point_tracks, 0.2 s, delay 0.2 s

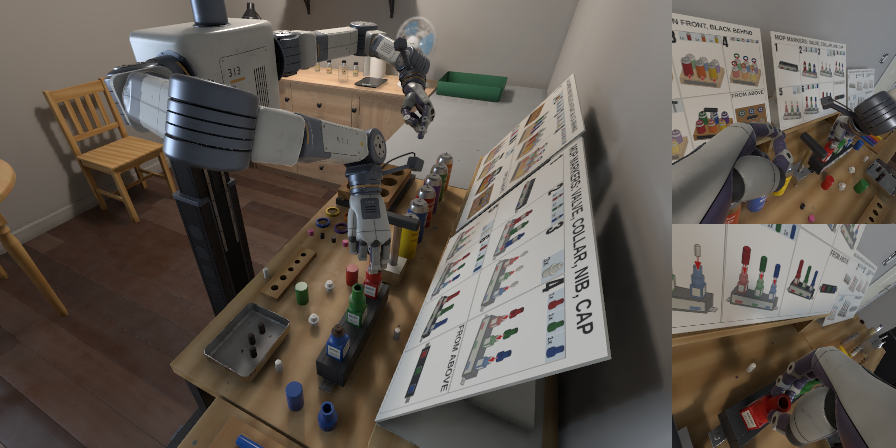R 78 76 680, 1 80 60, 10 59 -80, 12, tips 16 32 124, 24 59 125, 6 59 125, -10 40 59, -22 40 54. L 161 -228 834, -56 83 -3, -68 -43 59, 0, tips 33 -78 95, 28 -110 121, 5 -40 64, -9 -38 59, -22 -37 55. Base. Camera 601, -1 -80 -60
0: (377.9, 211.4, 0.608)
1: (372.2, 255.3, 0.692)
2: (375.3, 266.3, 0.667)
3: (0.016, 0.032, 0.124)
4: (0.024, 0.059, 0.125)
5: (0.006, 0.059, 0.125)
6: (-0.010, 0.040, 0.059)
7: (-0.022, 0.040, 0.054)
10: (427.2, 90.6, 0.838)
11: (397.2, 129.2, 0.840)
12: (403.6, 131.4, 0.829)
13: (0.033, -0.078, 0.095)
14: (0.028, -0.110, 0.121)
15: (0.005, -0.040, 0.064)
16: (-0.009, -0.038, 0.059)
17: (-0.022, -0.037, 0.055)
base: (0.000, 0.000, 0.000)

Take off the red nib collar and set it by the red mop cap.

0: (377.7, 211.2, 0.608)
1: (369.1, 258.6, 0.684)
2: (378.1, 262.2, 0.676)
3: (0.017, 0.049, 0.118)
4: (0.022, 0.049, 0.122)
5: (0.006, 0.051, 0.122)
6: (-0.010, 0.041, 0.057)
7: (-0.022, 0.041, 0.052)
10: (427.2, 90.8, 0.838)
11: (397.2, 129.5, 0.840)
12: (403.6, 131.7, 0.828)
14: (0.028, -0.111, 0.121)
15: (0.005, -0.041, 0.064)
16: (-0.010, -0.038, 0.058)
17: (-0.022, -0.037, 0.054)
